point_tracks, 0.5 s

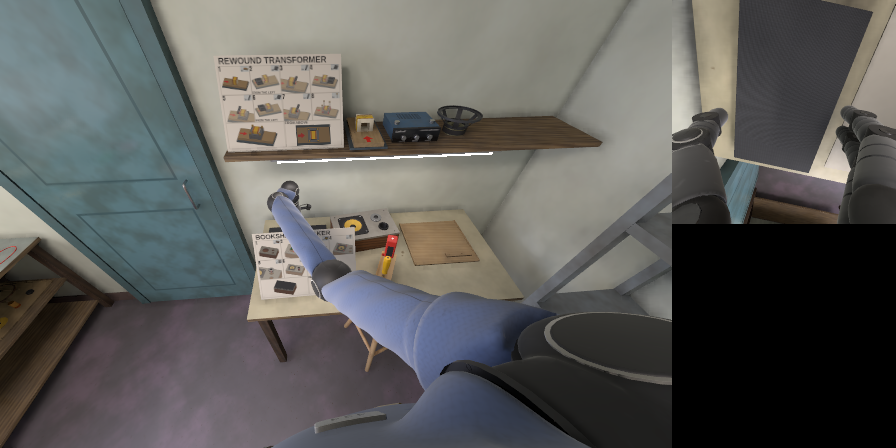R -203 27 1210, -3 66 75, 21 74 -64, 150, tips 0 -87 177, 15 85 178, -15 86 178. Base. Head -20 44. Camera 1753, 0 -71 -70
0: (292.6, 212.0, 1.120)
1: (293.4, 216.4, 1.264)
2: (296.9, 241.6, 1.156)
3: (0.000, -0.087, 0.177)
4: (0.015, 0.085, 0.178)
5: (-0.015, 0.086, 0.178)
base: (0.000, 0.000, 0.000)
head: (-0.346, 0.776)

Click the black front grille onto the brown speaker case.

0: (292.3, 216.0, 1.149)
1: (295.6, 221.3, 1.294)
2: (294.7, 245.5, 1.174)
3: (0.000, -0.088, 0.176)
5: (-0.015, 0.085, 0.178)
